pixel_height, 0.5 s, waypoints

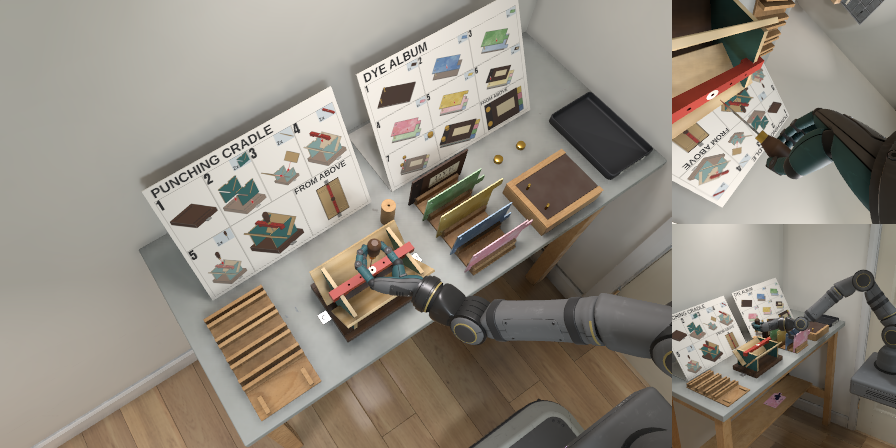R 39 946 407, -31 10 94, -95 1 -32, 19, tips 13 24 104, 18 55 105, 4 55 105. Base. Camera 1155, -3 90 44, 100 3 0

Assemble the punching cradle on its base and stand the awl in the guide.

R373249204498500497485t500512497i500493497m500496498
